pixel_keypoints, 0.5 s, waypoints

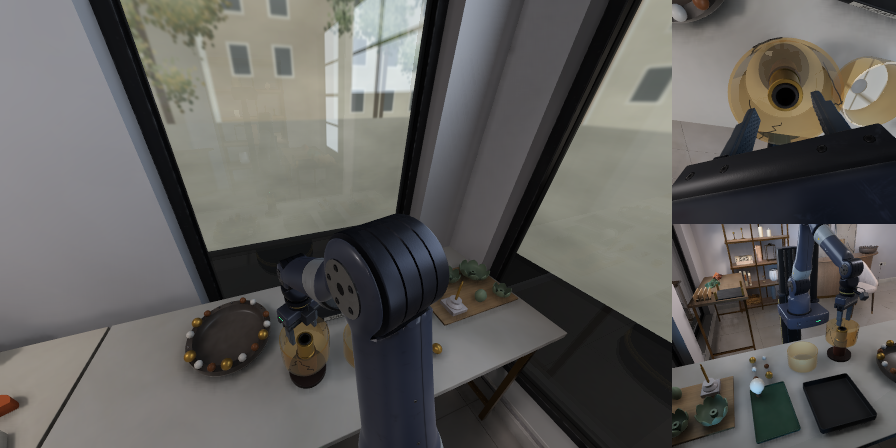R -94 302 635, 1 86 51, 69 -37 62, 66. Base. Camera 775, 0 -87 -50

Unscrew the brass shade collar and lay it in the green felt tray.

R464640563457694560480665553 B500500500
